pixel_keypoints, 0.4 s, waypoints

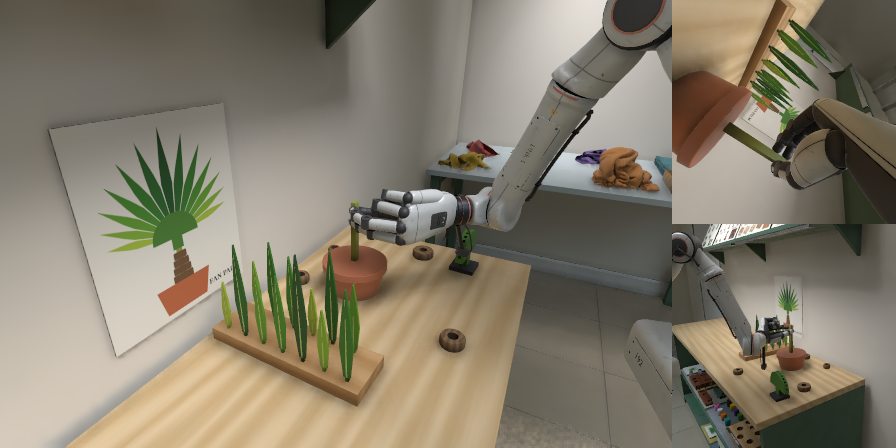R 54 -19 850, -87 -21 45, -49 35 -79, 11, tips 22 48 177, 34 80 178, 9 81 178, -14 61 79, -31 59 72. Base. Camera 1315, -1 -91 -40

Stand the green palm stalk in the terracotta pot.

R576509504526489499522493509t501514496i499493498m500496499r500500500l501500500
